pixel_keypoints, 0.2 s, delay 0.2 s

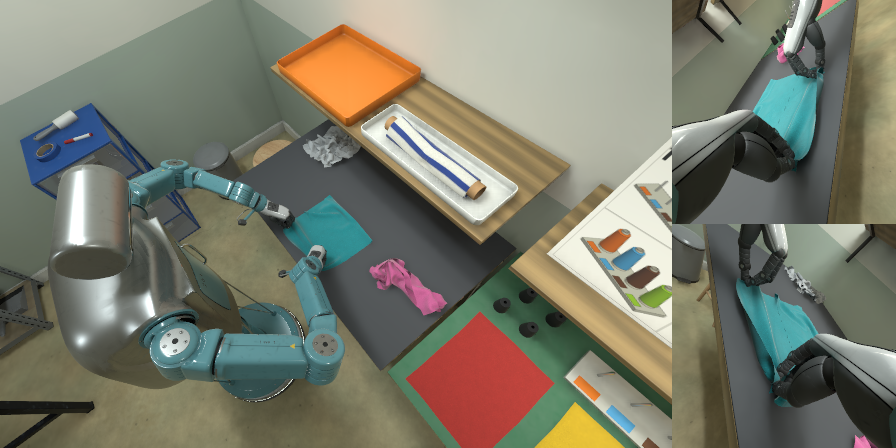R -59 147 1156, 14 49 86, 23 -86 45, 0, tips 15 43 122, 23 55 124, 4 53 123. L -199 5 1238, 13 50 86, -99 2 14, 0, tips 15 -44 122, 20 -54 124, 5 -52 123. Base. Camera 1073, -13 -49 -86

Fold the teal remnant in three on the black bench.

R476537495481561495483554495t503520491i498486494m500498499 L440476500t504480491i499514494m500504498
